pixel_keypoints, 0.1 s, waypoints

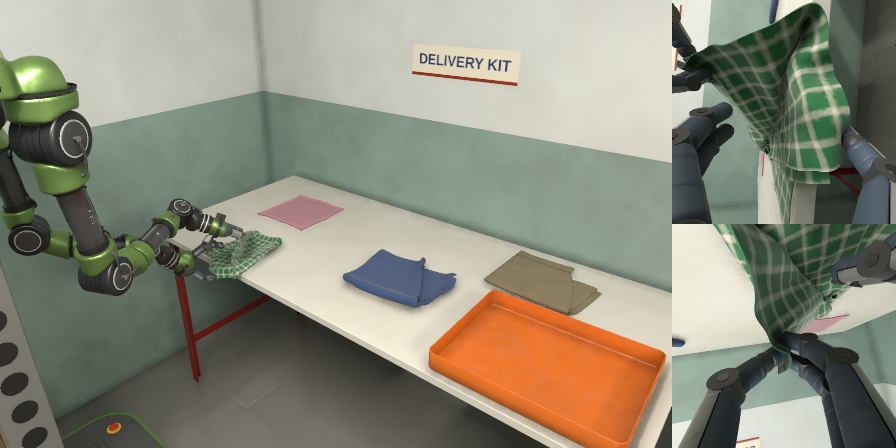R -331 32 1763, 45 19 87, -82 -30 49, 0, tips 0 -4 145, 12 5 146, -12 3 147. L -410 129 1806, 91 -4 42, -10 95 31, 100, tips 0 59 145, 12 -57 147, -12 -58 147. Base. Camera 1704, -2 -90 -43

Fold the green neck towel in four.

R380503500405514500401511500t500526483i500479489m500477488 L346556498381575496381531498t500499500i500500500m500500500 B500500500
